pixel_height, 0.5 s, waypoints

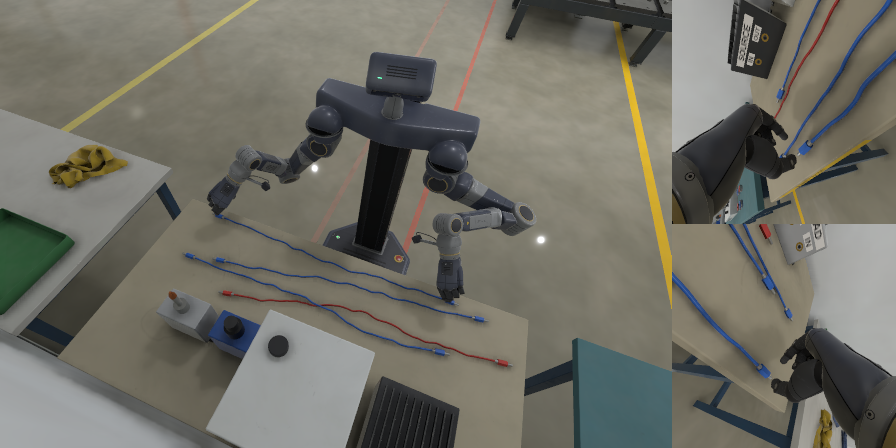R -390 998 773, -46 87 18, -38 0 -93, 16, tips 15 25 124, 15 68 126, 6 44 74, -10 40 66, -21 39 60. L 407 998 448, 46 87 -19, 37 0 93, 15, tips 15 -26 124, 15 -68 126, 6 -44 74, -10 -40 66, -21 -39 60. Base. Camera 1058, 3 81 58, 100 -4 0

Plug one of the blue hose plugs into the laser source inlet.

R219212030510500526500t500500500i500500500m500500500r500500500l500500500 L448297029490501475501t500500500i500500500m500500499r500500500l500500500 B501501500
